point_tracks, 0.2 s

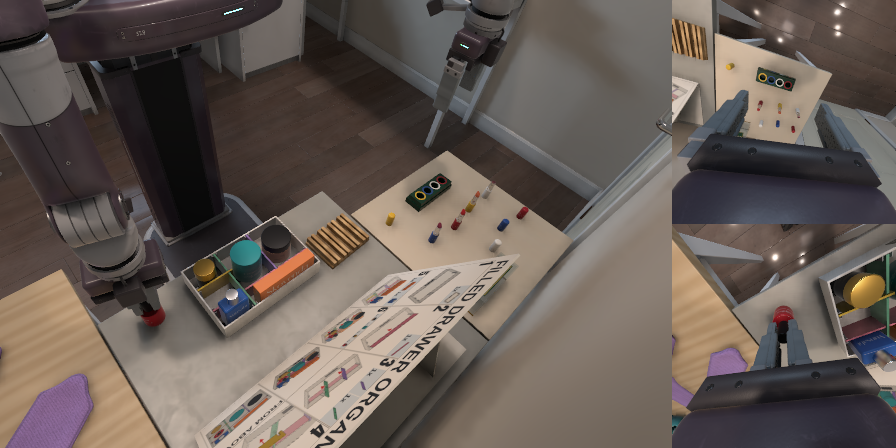R -299 122 599, -12 60 79, 89 -29 35, 15. L 229 -252 732, -11 60 79, 64 -56 52, 94. Base. Camera 645, 12 -60 -79
0: (119.5, 260.6, 0.504)
1: (132.5, 304.7, 0.593)
2: (156.0, 296.9, 0.605)
10: (480.2, 28.9, 0.637)
11: (468.2, 80.8, 0.761)
12: (439.5, 103.6, 0.702)
base: (0.000, 0.000, 0.000)

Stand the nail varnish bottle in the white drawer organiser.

0: (118.2, 251.8, 0.490)
1: (136.9, 296.8, 0.581)
2: (150.9, 292.2, 0.588)
10: (480.3, 28.8, 0.637)
11: (468.2, 80.8, 0.762)
12: (439.6, 103.5, 0.702)
